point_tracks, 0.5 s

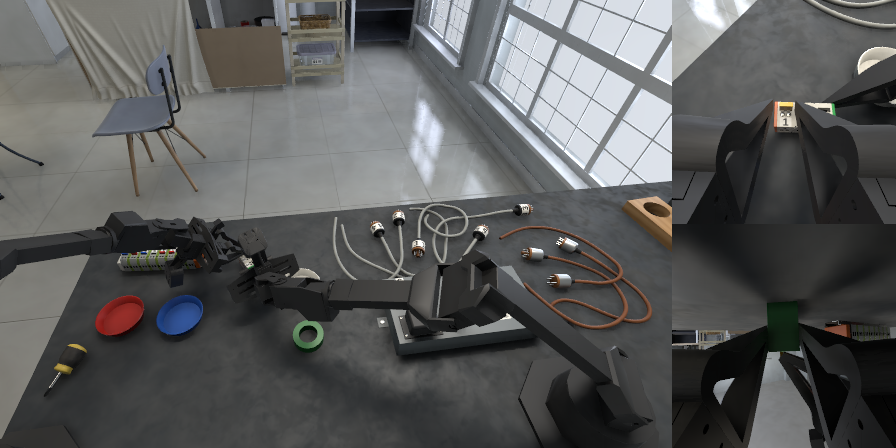R -194 102 809, -48 -11 87, -82 41 -40, 24. L -225 60 817, 59 21 78, 57 57 -58, 20. Camera 1472, 0 -71 -70
0: (268.0, 280.3, 0.705)
1: (260.4, 262.8, 0.818)
2: (243.0, 271.4, 0.801)
10: (192.7, 240.1, 0.723)
11: (242.6, 254.0, 0.806)
12: (235.6, 243.5, 0.829)

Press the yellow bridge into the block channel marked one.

0: (268.0, 280.3, 0.705)
1: (258.4, 263.7, 0.816)
2: (245.0, 270.4, 0.803)
10: (193.1, 235.7, 0.717)
11: (242.8, 249.4, 0.801)
12: (237.0, 240.9, 0.820)
